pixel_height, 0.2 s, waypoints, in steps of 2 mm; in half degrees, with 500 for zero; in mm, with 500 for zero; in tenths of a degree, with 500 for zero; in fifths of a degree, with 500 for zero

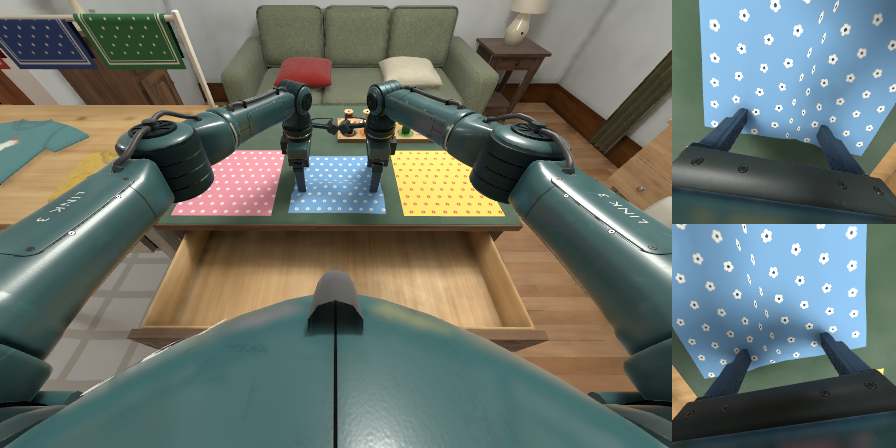R 101 445 522, -1 100 0, 2 0 100, 95. L -90 445 523, 0 100 0, -1 0 -100, 95. Base. Head 0 52. Camera 1238, 0 79 62, 100 0 0

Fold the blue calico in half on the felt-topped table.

R371175394499500500502 L303175394499500500502 B500500500
